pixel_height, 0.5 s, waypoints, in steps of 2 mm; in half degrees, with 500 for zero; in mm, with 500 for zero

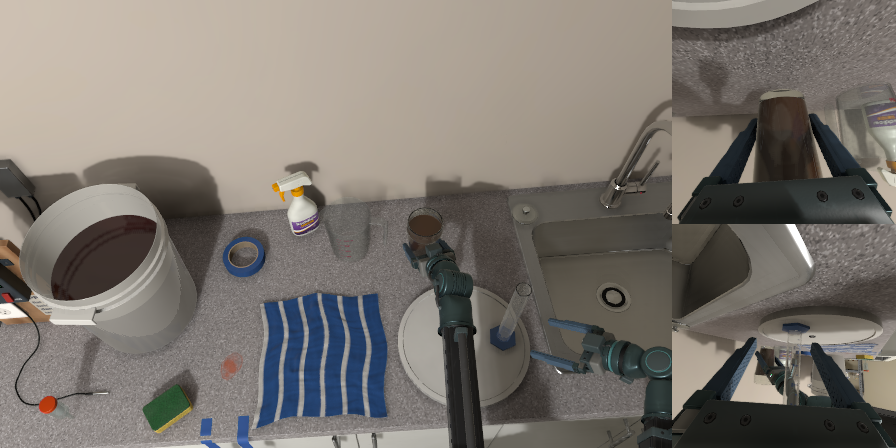R 366 1166 455, -67 55 49, -59 0 -81, 80. L 118 1171 718, -18 57 80, -98 0 -22, 72. Camera 2149, -7 83 56, 100 9 0

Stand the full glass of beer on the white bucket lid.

R545338492500500500500 L441296490500506500490
